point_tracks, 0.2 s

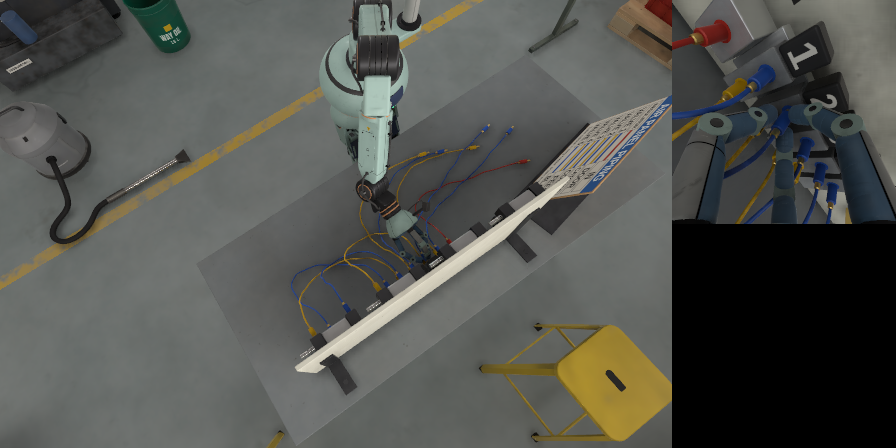R 256 91 1149, 60 80 3, -60 49 -63, 14, tips 0 -16 146, 12 7 146, -14 8 146. Base. Camera 2083, -8 -36 -93
0: (398.5, 221.4, 1.145)
1: (426.0, 251.2, 1.160)
2: (420.5, 257.6, 1.139)
3: (0.000, -0.016, 0.146)
4: (0.012, 0.007, 0.146)
5: (-0.014, 0.008, 0.146)
base: (0.000, 0.000, 0.000)

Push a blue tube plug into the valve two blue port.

0: (396.7, 221.1, 1.169)
1: (426.0, 250.5, 1.167)
2: (417.8, 257.3, 1.140)
3: (0.000, -0.020, 0.146)
4: (0.017, 0.010, 0.146)
5: (-0.018, 0.010, 0.146)
